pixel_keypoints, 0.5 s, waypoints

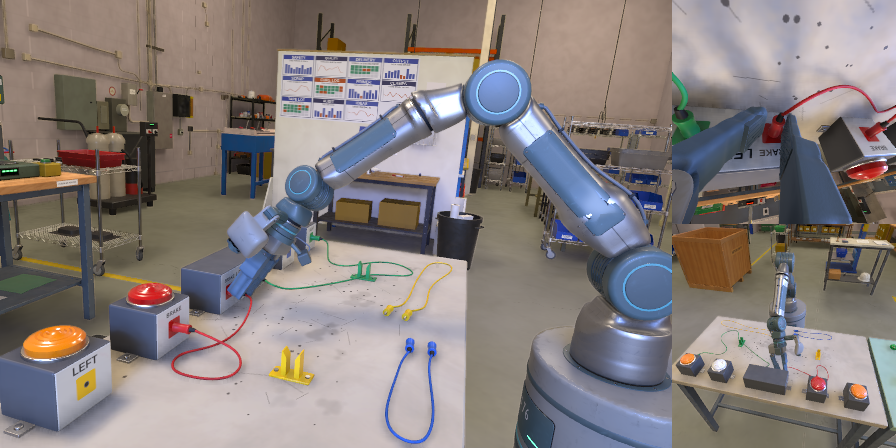R -196 132 894, -58 81 5, -22 -10 -97, 23. Base. Camera 384, 7 -97 -22

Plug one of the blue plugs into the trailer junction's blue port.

R475504429450580455435579462 B500500500
